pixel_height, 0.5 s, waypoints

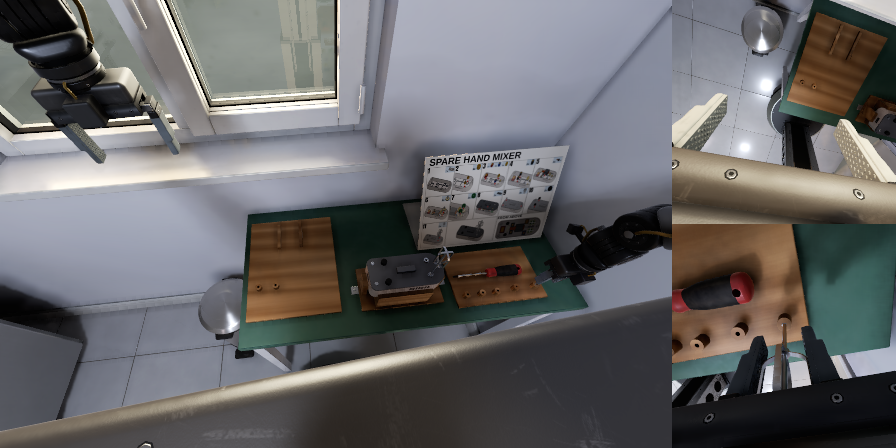R 587 727 296, -5 100 4, 99 4 12, 36. L -334 320 358, 0 100 0, 98 0 18, 110. Base. Camera 801, 0 84 55, 100 0 0

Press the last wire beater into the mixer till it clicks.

R551273103497500497489 B500500500
